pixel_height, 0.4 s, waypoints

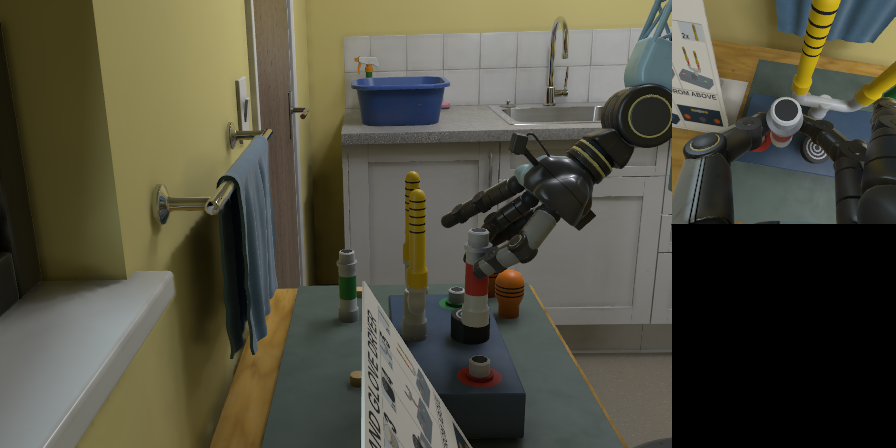R 191 338 929, -74 67 -6, -8 0 100, 25, tips 0 -26 175, 30 108 170, 0 22 178, -30 99 175. Camera 577, -1 29 96, 100 3 0

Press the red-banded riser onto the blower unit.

R487278225499494499485t500528488i500501500m500457477r500500500
